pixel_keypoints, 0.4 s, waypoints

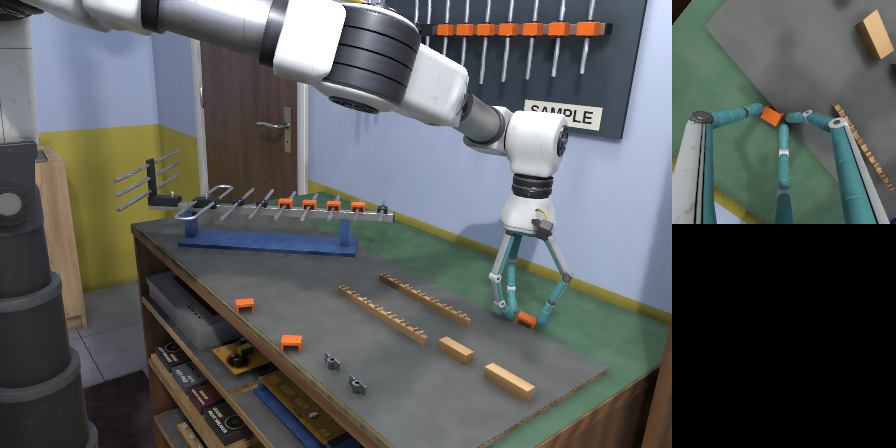R 301 146 922, -2 95 31, -84 -18 50, 29, tips 0 -42 200, 9 5 199, -9 5 199. Base. Camera 453, 2 -95 -32

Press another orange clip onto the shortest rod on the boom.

R686530501692635500660623503t500499500i500500500m500500500
